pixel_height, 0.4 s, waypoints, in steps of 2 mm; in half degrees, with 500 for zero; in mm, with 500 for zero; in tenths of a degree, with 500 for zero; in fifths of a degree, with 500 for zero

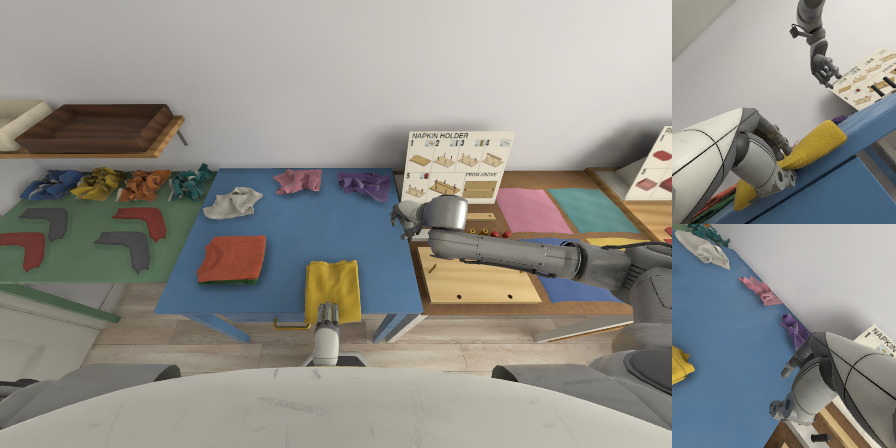R 205 609 418, 0 100 0, -34 1 94, 24, tips 14 23 134, 16 78 135, 7 47 80, -11 43 71. L -14 732 187, -1 57 82, 1 82 -57, 21, tips 15 -31 134, 25 -68 135, 6 -68 135, -11 -69 131. Base. Head 0 54. Camera 1529, 0 81 59, 100 0 0

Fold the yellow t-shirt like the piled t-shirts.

R397228460500500500501t500500500i500500500m500500500r500500500 L331313397500500500490t501495500i500505500m500505500r500505500 B500500500
